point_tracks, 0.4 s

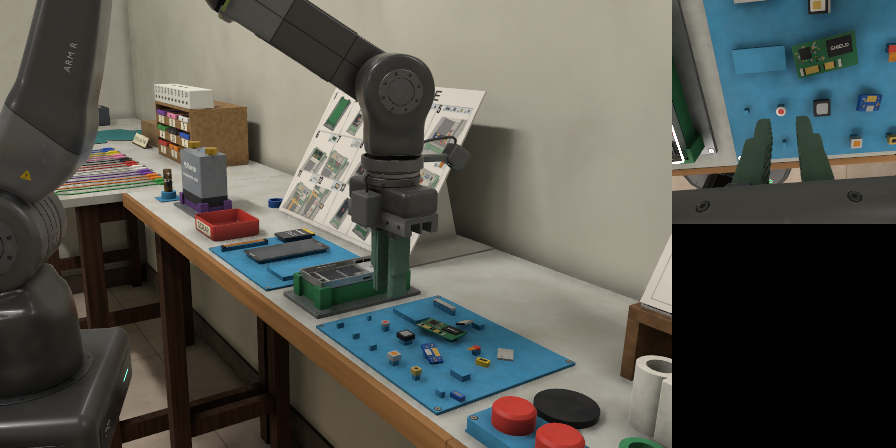R 63 69 767, 0 96 27, 52 23 -82, 19. Camera 333, 0 -96 -27
0: (390.8, 181.8, 0.735)
1: (378.9, 277.0, 0.783)
2: (398.2, 287.1, 0.751)

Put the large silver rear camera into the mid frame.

0: (391.7, 212.1, 0.663)
1: (378.3, 315.1, 0.711)
2: (399.7, 327.9, 0.679)
